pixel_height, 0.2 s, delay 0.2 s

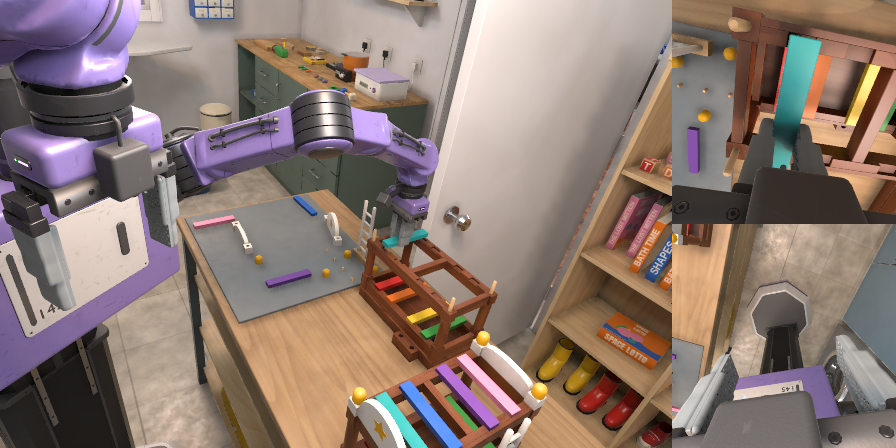R -168 249 305, 0 100 0, -50 0 -87, 94. L 212 586 877, 0 100 0, 52 0 -85, 21. Base. Camera 793, 5 54 84, 100 -10 0

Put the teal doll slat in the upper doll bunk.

R115256544 L399239198500500500491 B500500500
